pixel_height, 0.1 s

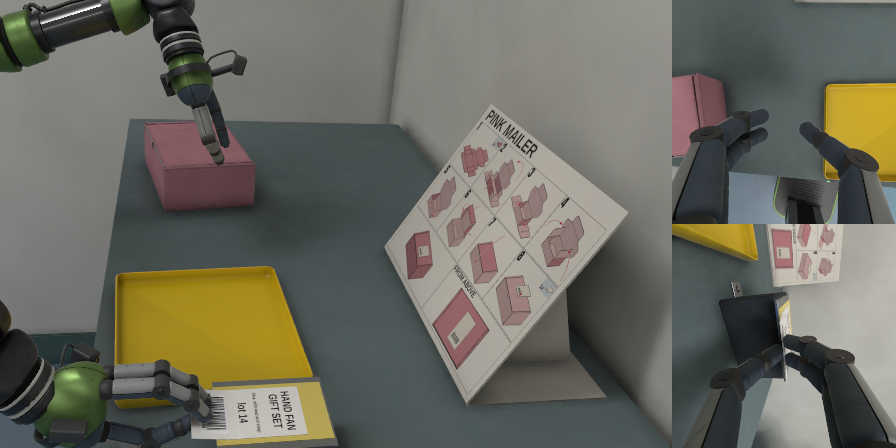R -100 504 601, 97 14 19, 14 -99 3, 0, tips 0 -8 145, 12 7 146, -12 7 147. L -151 400 1095, 31 94 14, 16 9 -98, 34, tips 0 26 146, 12 -25 147, -12 -25 147. Base. Camera 584, 4 43 90, 100 -9 0

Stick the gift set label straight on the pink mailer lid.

R194411080500500500500t500510495i500493497m500491496 L216146184500500500499t500500500i500500500m500500500 B500500500
